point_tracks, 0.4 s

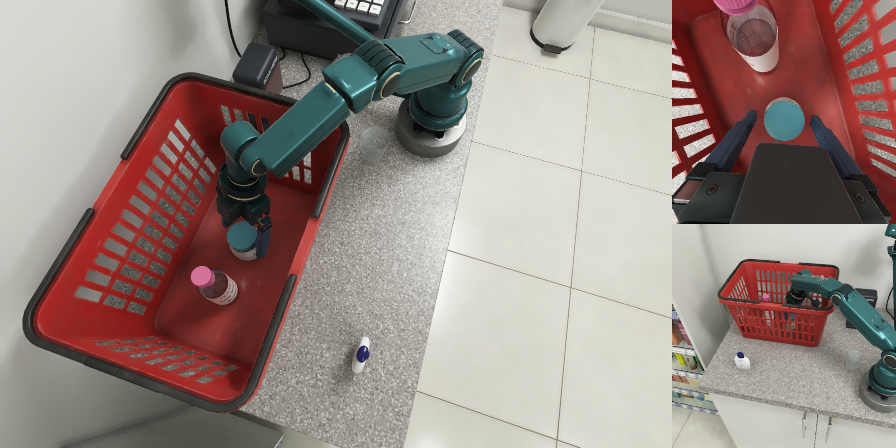R -168 22 663, -20 55 81, -75 -62 23, 80. Camera 684, 1 -36 -93
0: (242.7, 195.0, 0.566)
1: (262.1, 252.7, 0.652)
2: (224.4, 218.1, 0.675)

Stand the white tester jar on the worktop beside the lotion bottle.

0: (245.4, 204.2, 0.593)
1: (263.6, 258.5, 0.679)
2: (227.3, 225.0, 0.702)
